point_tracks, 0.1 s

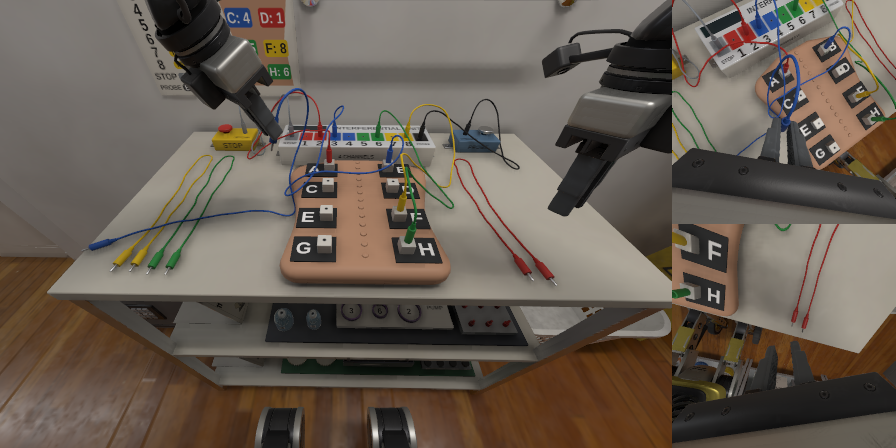R 280 -29 293, 6 77 64, 87 -36 35, 20. L -100 -145 368, 33 39 86, 70 51 -50, 10. Base. Head 0 46. Camera 346, 0 -70 -72
0: (644.0, 86.4, 0.216)
1: (559.6, 204.3, 0.286)
2: (577.4, 193.6, 0.300)
10: (206.2, 45.5, 0.265)
11: (274.2, 129.8, 0.361)
12: (262.9, 123.5, 0.376)
base: (0.000, 0.000, 0.000)
head: (-0.001, 0.801)

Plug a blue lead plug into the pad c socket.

0: (629.0, 97.0, 0.237)
1: (565.6, 209.7, 0.297)
2: (585.6, 200.7, 0.308)
10: (231.7, 67.5, 0.282)
11: (296.1, 131.9, 0.380)
12: (288.4, 127.8, 0.390)
